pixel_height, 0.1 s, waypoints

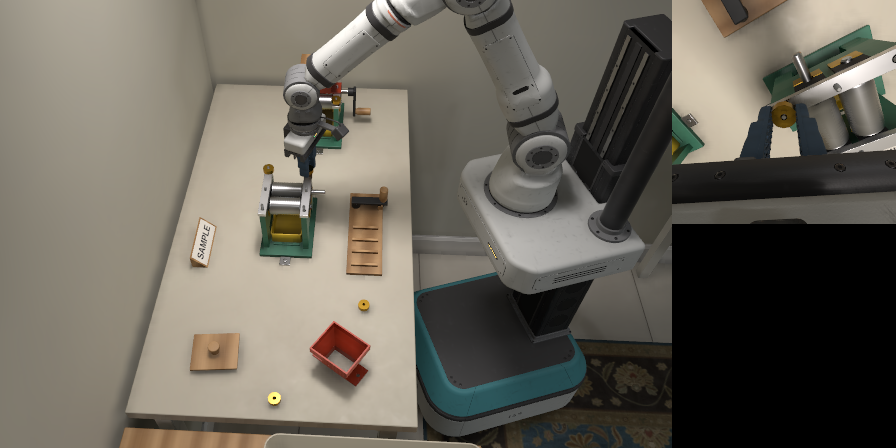R -69 994 979, 1 100 0, -42 0 -91, 22. Base. Camera 1142, 0 77 63, 100 1 0

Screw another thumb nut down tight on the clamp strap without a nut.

R307166147500547500478 B501500501
